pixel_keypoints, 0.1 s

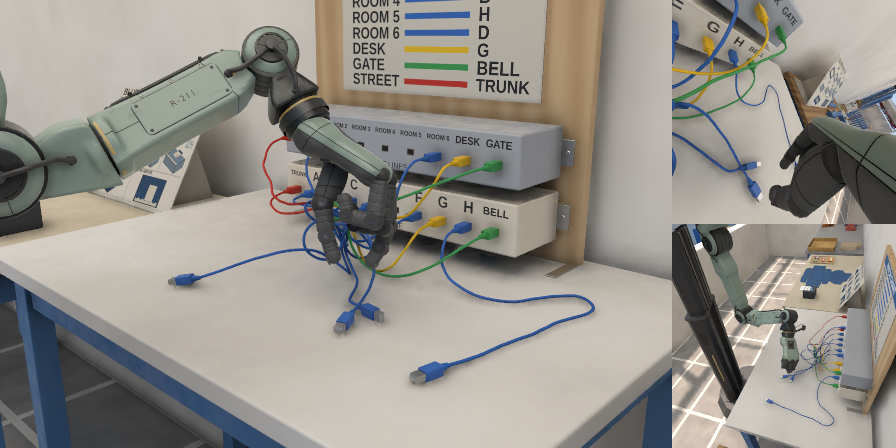R 21 35 874, -8 100 -3, 97 7 -21, 15, tips 19 32 149, 20 81 151, 8 52 90, -13 48 80. Base. Camera 366, -2 -96 -27

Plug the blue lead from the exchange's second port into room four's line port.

R518422494495564500525569490t500500500i499500500m500500500r500500500 B500500500
